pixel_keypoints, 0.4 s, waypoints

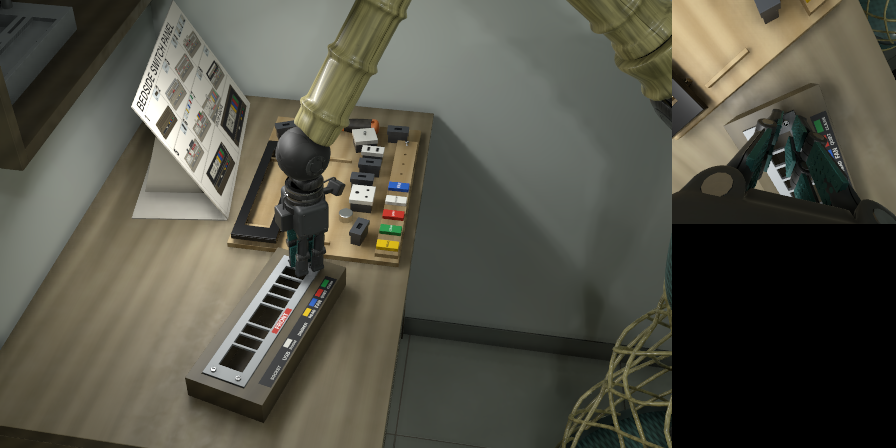R -52 63 1481, 0 76 65, 44 59 -68, 16. Base. Camera 1868, 0 -76 -65

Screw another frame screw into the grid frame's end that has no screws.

R471475498463551492483557504 B500500500
